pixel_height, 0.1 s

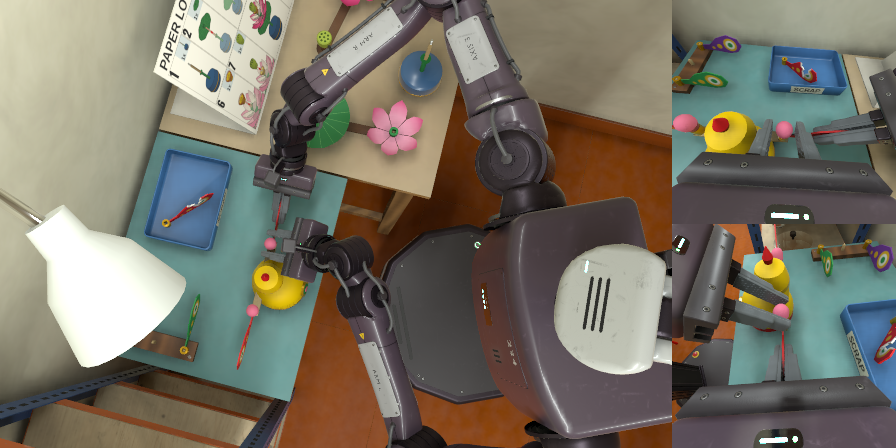R -115 1248 192, -17 72 -67, -97 0 25, 2. L -128 1232 133, -72 67 19, 25 0 97, 32. Base. Camera 1320, 0 99 14, 100 0 0

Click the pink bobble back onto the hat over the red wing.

R278215073500500500498 L270242100500500500506 B500500500
